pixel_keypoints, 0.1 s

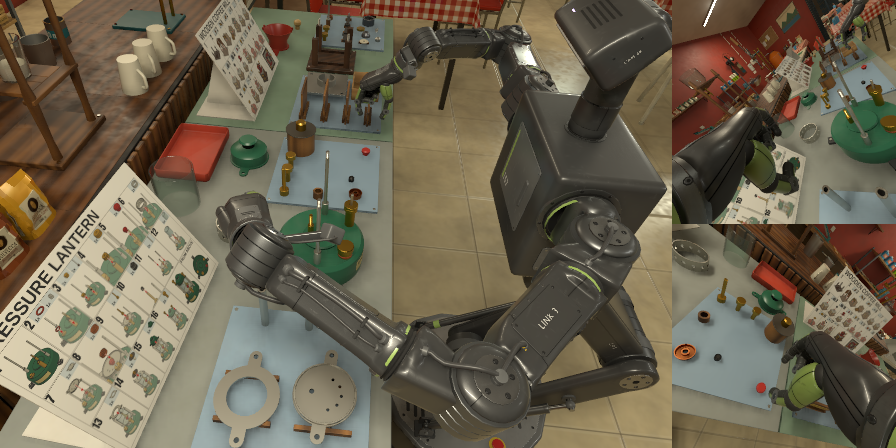R 95 -300 1226, -6 71 70, -97 -21 13, 28, tips 15 17 124, 15 76 126, 6 44 74, -10 40 66, -22 39 59. L -135 20 766, -15 40 90, 27 90 -35, 28, tips 16 -17 107, 16 -76 108, 6 -44 74, -10 -40 66, -21 -39 59. Base. Camera 808, 5 -71 -71

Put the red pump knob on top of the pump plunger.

R536289540542350538523346538t500499500i500500500m500500500r500500500l500500500 L419469500422537499417495501t500500500m500500499l499500500 B500500500
